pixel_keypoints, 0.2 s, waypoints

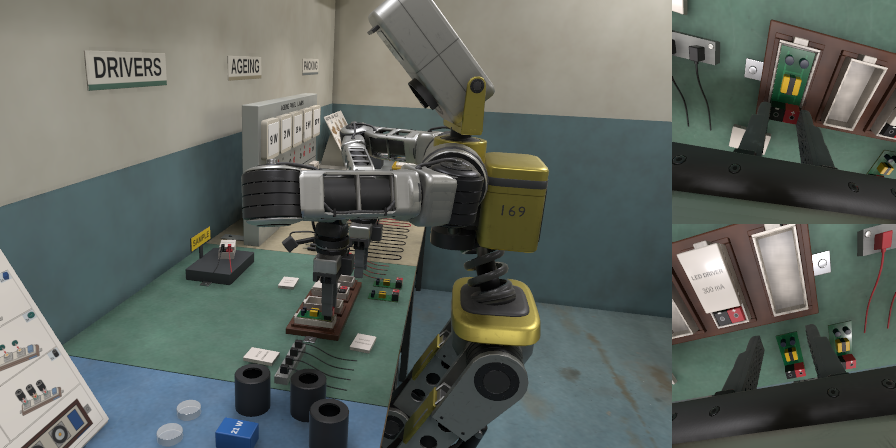R 59 107 1289, -4 96 29, 21 -28 94, 47. L -14 168 1107, -4 96 29, 21 -28 94, 30. Base. Camera 545, 4 -96 -29

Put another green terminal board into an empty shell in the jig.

L494544502495619500490632505 B500500500
